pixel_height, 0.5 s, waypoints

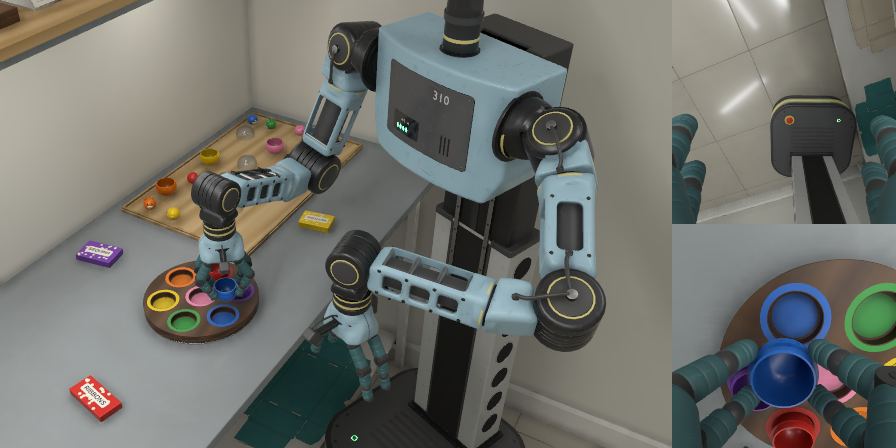R -200 977 1114, 0 100 1, -98 0 -21, 32, tips 19 -25 130, 19 24 130, -19 24 131, -19 -25 131. L 39 916 856, 0 100 0, -64 0 77, 112, tips 19 66 131, 19 -66 131, -19 -66 131, -19 66 131. Base. Camera 1051, 1 59 80, 100 -2 0

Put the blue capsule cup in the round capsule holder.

R219295074498500500485t500503500i500494498m500494498r500507498 L349362135 B500500501
